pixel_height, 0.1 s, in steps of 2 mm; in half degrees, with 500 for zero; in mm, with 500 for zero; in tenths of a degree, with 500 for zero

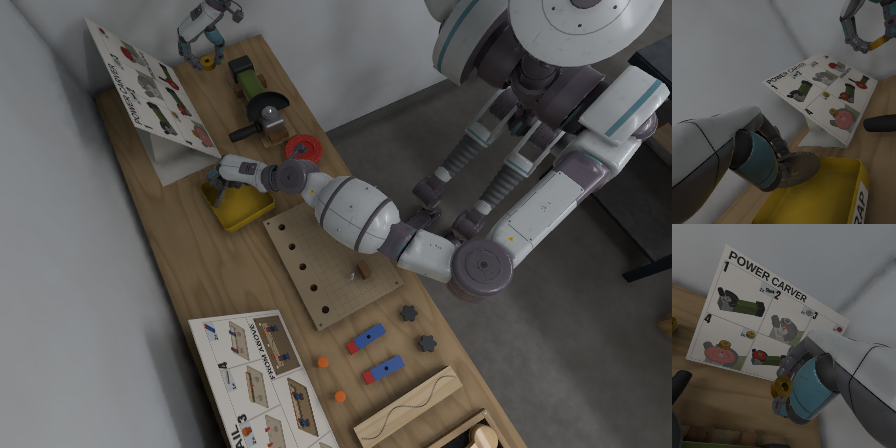R -360 830 864, -2 100 0, -97 -2 -24, 31, tips 21 32 153, 34 84 154, 9 84 154. L -282 911 507, -49 87 9, 85 50 -15, 4, tips 23 -49 151, 30 -73 154, 6 -74 154. Base. Camera 1868, 1 92 39, 100 -1 0

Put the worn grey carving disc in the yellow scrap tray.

R207059519500500500485t502527492i498488497m500486495 L230184474499500496496t500498499i500502499m500501499 B500500500
